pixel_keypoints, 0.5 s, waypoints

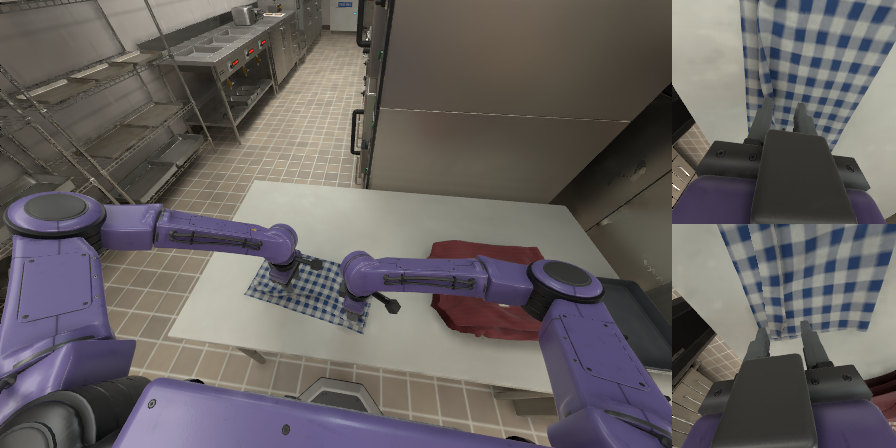R 54 237 634, 0 64 77, 34 -72 60, 46. L -136 178 686, 0 64 77, 34 -72 60, 33. Base. Head 8 50. Camera 691, 0 -64 -77

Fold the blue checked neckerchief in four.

R527607513521645516525617507 L467567502475584501468607501 B500500500
